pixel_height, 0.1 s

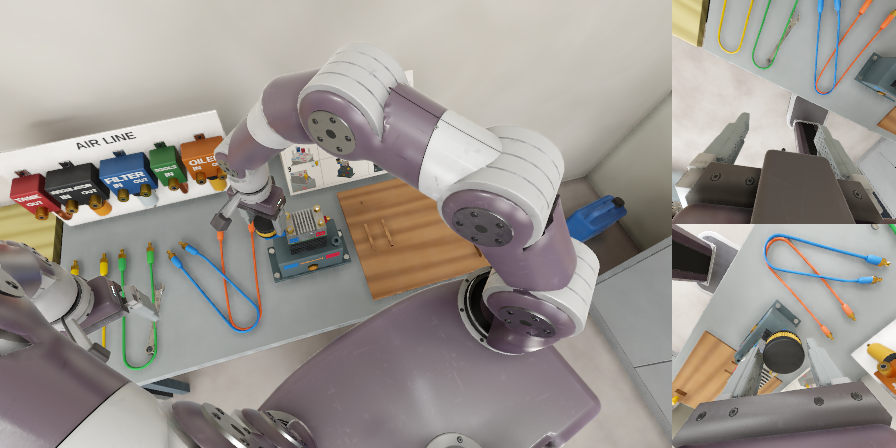R -145 677 375, 1 100 0, -93 1 38, 62. L -338 585 132, 0 100 0, 85 0 52, 94. Base. Camera 906, 0 88 48, 100 0 0

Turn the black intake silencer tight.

R265221228500444500500 L118327321500500500500 B500500500
